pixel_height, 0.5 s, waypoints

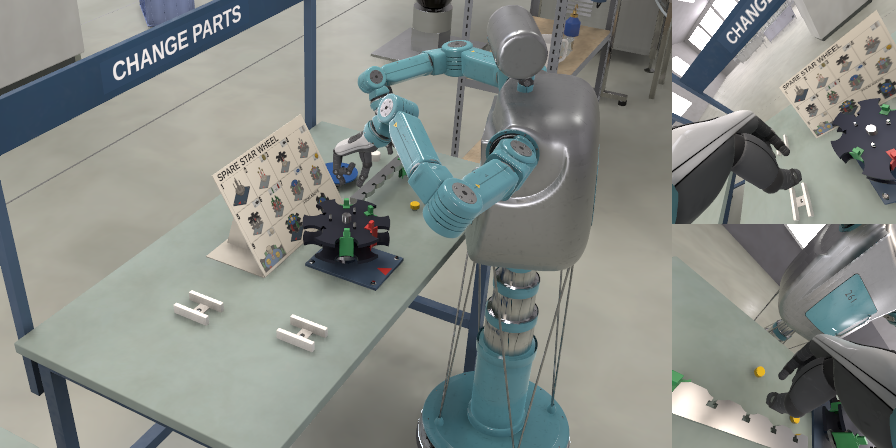R 188 1193 2254, -6 99 -8, 73 -1 -68, 13, tips 16 27 124, 15 67 125, 7 43 74. L 45 1002 1754, 0 100 0, 96 0 -27, 14, tips 15 -27 124, 15 -67 125, 7 -44 74. Base. Camera 1348, 1 54 84, 100 -1 0

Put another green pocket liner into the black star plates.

R403144123510475494499t500500500i500501500m500500500 L350179346t500500500i500500500m500500500 B500500500
